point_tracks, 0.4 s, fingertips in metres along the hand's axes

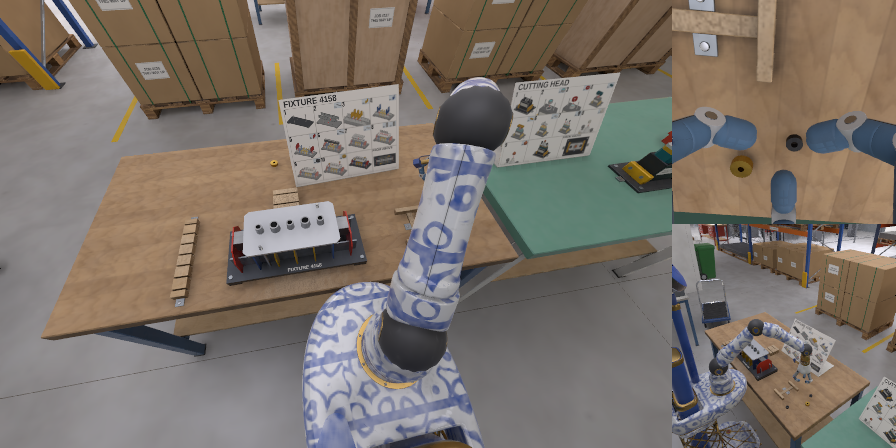R 320 -129 817, 0 56 83, 26 -80 54, 35, tips 0 -28 133, 21 12 133, -21 12 132. Base. Camera 714, 0 -55 -83
0: (444.8, 155.7, 0.718)
1: (430.9, 190.1, 0.802)
2: (431.8, 178.3, 0.832)
3 thumb: (0.000, -0.028, 0.133)
4 index: (0.021, 0.012, 0.133)
5 middle: (-0.021, 0.012, 0.132)
base: (0.000, 0.000, 0.000)

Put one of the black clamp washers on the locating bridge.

0: (455.7, 162.8, 0.775)
1: (442.0, 194.1, 0.860)
2: (442.3, 182.9, 0.890)
3 thumb: (0.000, -0.025, 0.132)
4 index: (0.022, 0.013, 0.132)
5 middle: (-0.022, 0.013, 0.132)
